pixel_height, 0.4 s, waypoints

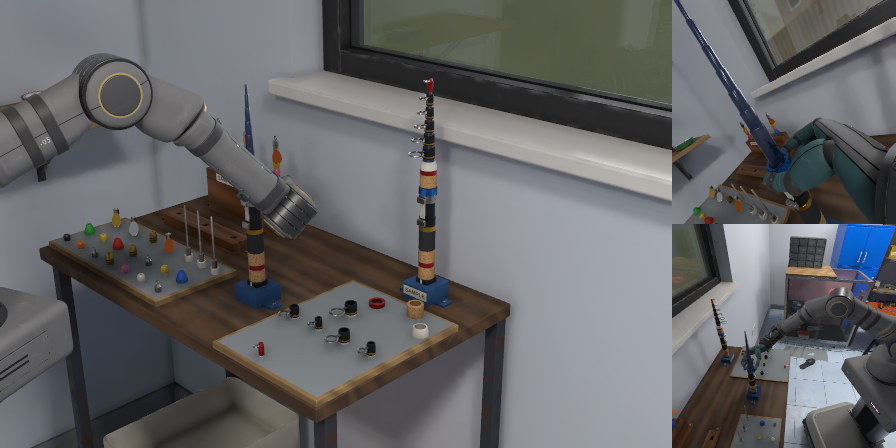R -147 551 1479, -73 30 62, 65 0 76, 16, tips 13 19 105, 13 58 106, 5 36 62. Base. Camera 748, -1 38 92, 100 2 0

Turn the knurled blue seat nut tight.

R249190197500500500484t504536484i506465482m500500497 B500500500
